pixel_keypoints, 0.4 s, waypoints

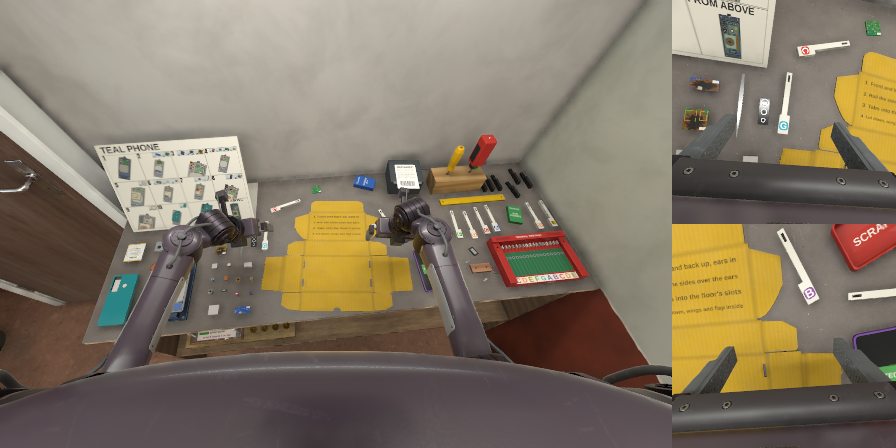R 158 43 832, -9 32 94, 100 6 8, 110. L -255 23 816, 8 7 99, 98 -17 -7, 110. Base. Head 0 57. Camera 1612, 0 -54 -84

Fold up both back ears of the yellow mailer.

R562501500 L439500534472517521430520524 B500500500 E501500
